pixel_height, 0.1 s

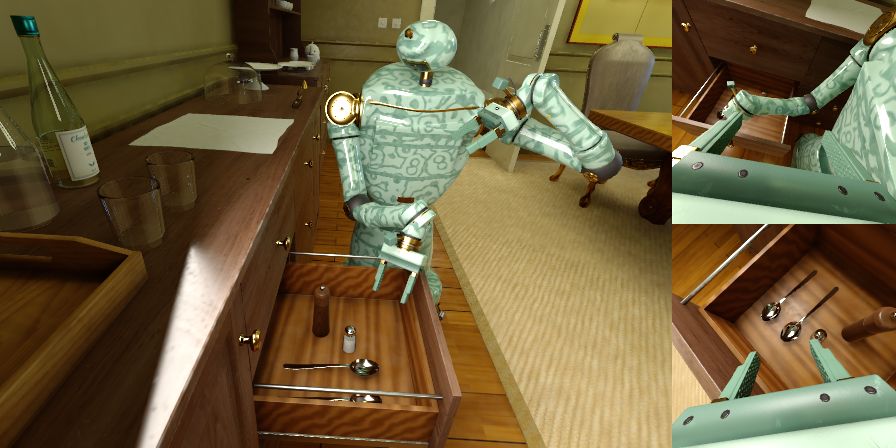R 167 594 701, -29 85 -43, -82 0 57, 70. L 345 247 901, -77 64 -2, -2 1 100, 110. Camera 833, 2 49 87, 100 -4 0

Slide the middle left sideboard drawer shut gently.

R405281277501482499487 L462141585
